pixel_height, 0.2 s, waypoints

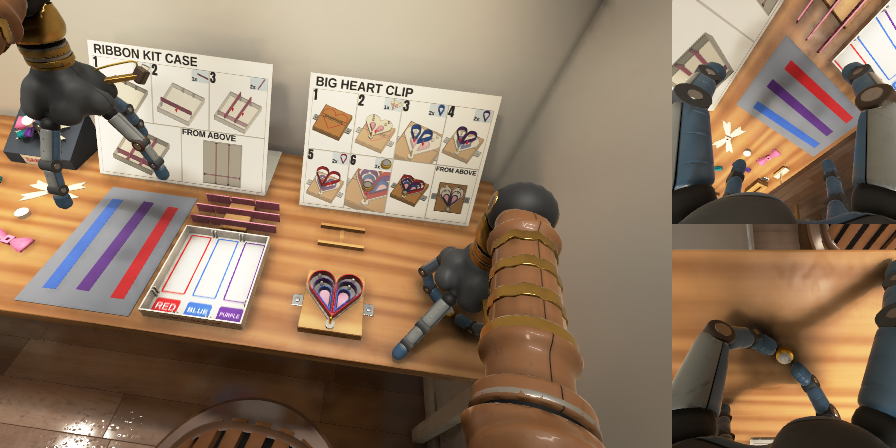R 269 566 296, 0 100 0, -62 0 78, 35, tips 0 -27 163, 145 0 158, 0 27 163, -145 0 157. L -404 410 498, 0 100 0, 98 0 -19, 195, tips 0 110 179, 110 0 179, 0 -110 179, -110 0 179. Camera 569, 6 74 67, 100 -8 0

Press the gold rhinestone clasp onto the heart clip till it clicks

R446311000500500500501t500500500i500500500m500500500r500500501 L106160159
